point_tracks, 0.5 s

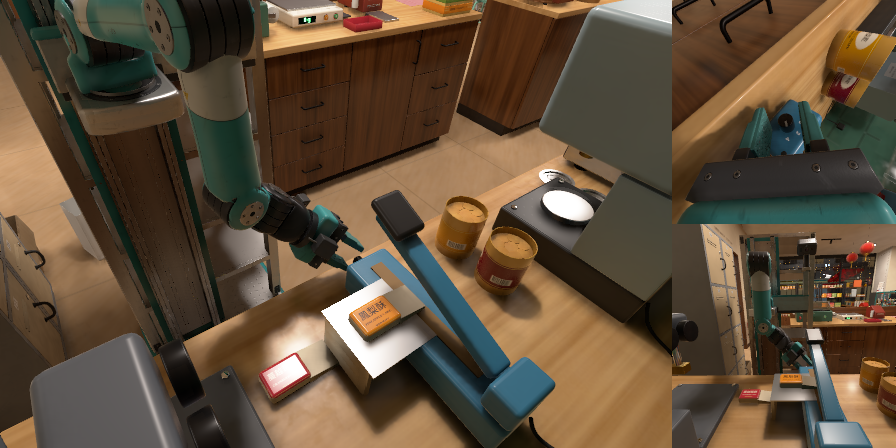R 22 55 737, 72 43 54, 60 -78 -19, 36. Camera 588, 5 -74 -67
0: (297.5, 224.9, 0.673)
1: (337.8, 262.9, 0.743)
2: (355.5, 240.5, 0.732)

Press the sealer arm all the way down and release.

0: (311.9, 145.3, 0.572)
1: (341.8, 201.7, 0.651)
2: (352.8, 192.4, 0.653)
